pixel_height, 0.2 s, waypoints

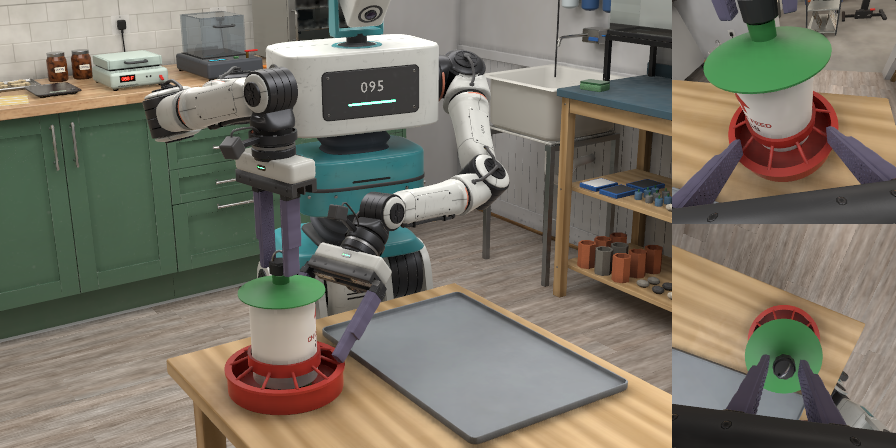R -99 501 1320, 0 100 0, -68 0 73, 43. L -64 652 1363, -49 63 -60, -77 0 64, 124. Base. Camera 708, -1 32 95, 100 3 0

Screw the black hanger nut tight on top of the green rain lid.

R279262207500447500500 L308343052501500499500
